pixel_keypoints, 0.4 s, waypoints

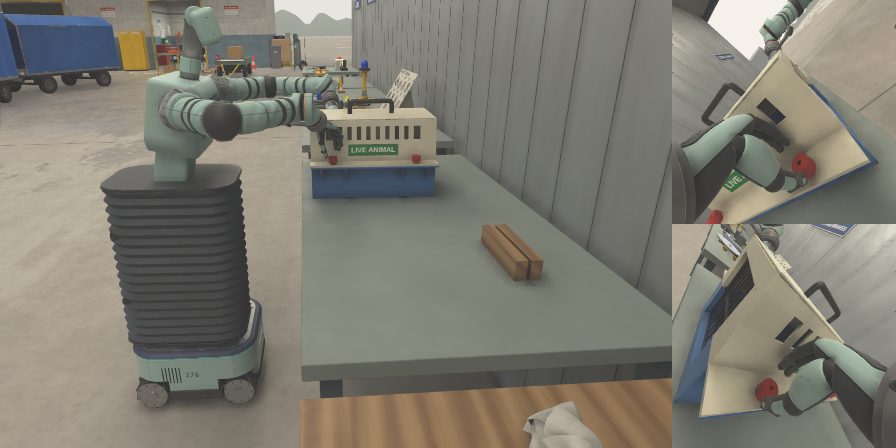R -15 -227 1486, 17 84 52, 60 -51 62, 41, tips 13 13 105, 17 66 106, 3 66 106. L -12 -351 1801, 8 99 15, -24 -12 96, 40, tips 12 -13 105, 18 -66 106, 4 -66 106. Base. Camera 507, -2 -93 -37

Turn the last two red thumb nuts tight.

R486304465483369459500359463t500496500i501505500m500504500 L491291499490340505498338503t500505500i500495500m500495499 B500500500
